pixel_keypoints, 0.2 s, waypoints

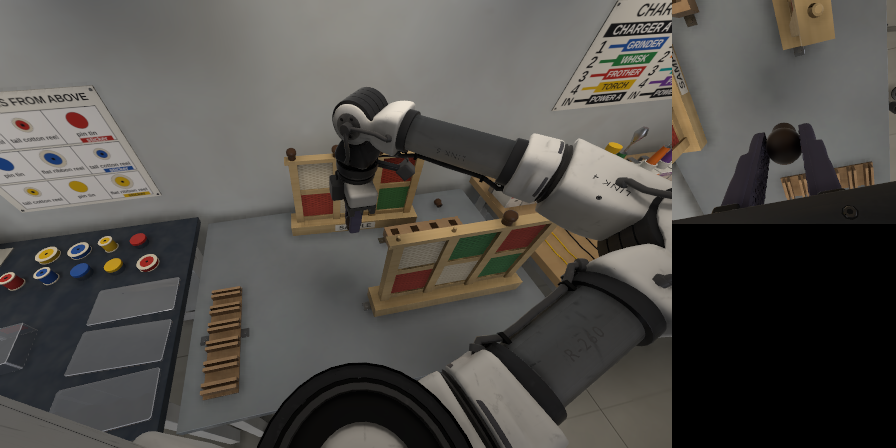R 34 -7 561, -1 66 75, 20 73 -65, 26. Base. Head 14 48. Camera 1454, 0 -67 -74

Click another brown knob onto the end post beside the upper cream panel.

R552418460542486452545496481
